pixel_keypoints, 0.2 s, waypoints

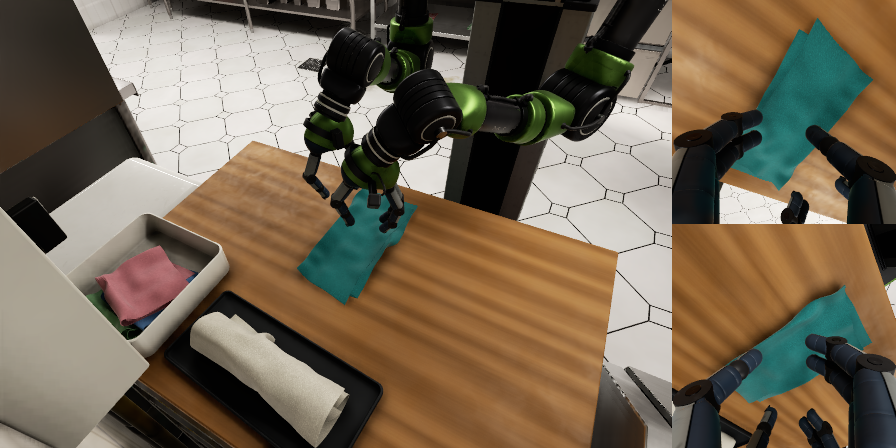R 5 -76 777, 16 75 64, 88 -40 25, 43, tips 0 -31 146, 12 29 146, -12 29 147. L 55 -8 705, 1 69 73, -100 -5 7, 43, tips 0 30 145, 12 -29 147, -12 -29 147. Base. Camera 600, -7 -69 -72

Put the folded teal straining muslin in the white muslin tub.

R485371481482465480511439493t500500500i500500500m500500500 L549411504524491501563487510t500500500i500500500m500500500 B500500500
